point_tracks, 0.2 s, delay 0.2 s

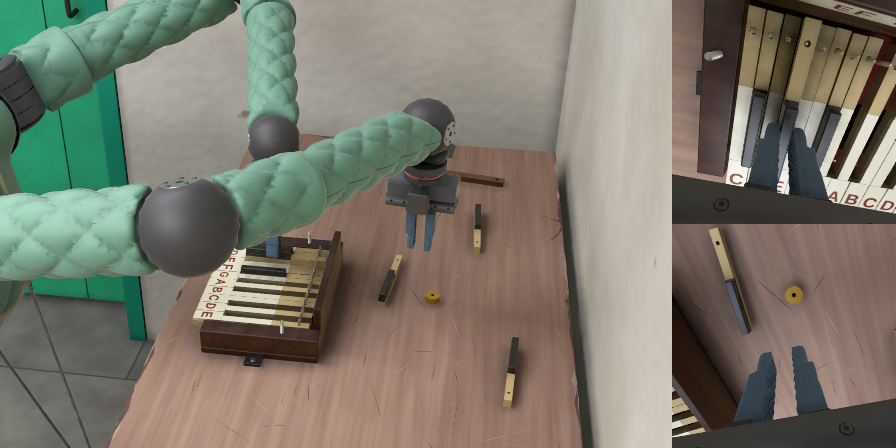R 137 28 1622, -1 85 53, 96 15 -23, 16. L -109 41 1729, -4 85 53, -14 52 -84, 10. Base. Camera 1024, 1 -85 -53
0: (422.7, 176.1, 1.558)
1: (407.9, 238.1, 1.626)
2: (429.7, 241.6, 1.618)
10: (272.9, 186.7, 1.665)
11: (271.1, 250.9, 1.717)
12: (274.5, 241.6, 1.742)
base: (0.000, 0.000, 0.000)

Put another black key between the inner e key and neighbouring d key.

0: (422.7, 176.0, 1.558)
1: (407.9, 238.1, 1.626)
2: (429.6, 241.5, 1.618)
10: (271.3, 193.0, 1.672)
11: (271.5, 255.2, 1.727)
12: (273.7, 249.0, 1.744)
